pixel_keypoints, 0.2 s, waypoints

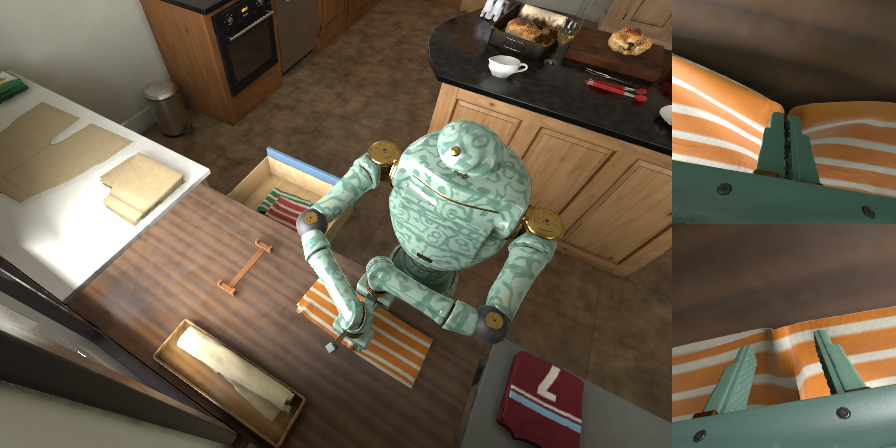R 47 358 1070, -2 59 81, -84 -45 31, 54. L 117 254 1111, -2 58 81, 84 46 -30, 3. Base. Camera 1920, 2 -58 -81

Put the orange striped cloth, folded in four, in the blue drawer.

R516654508523682509505665506 L540593500540622499531614501 B500500500
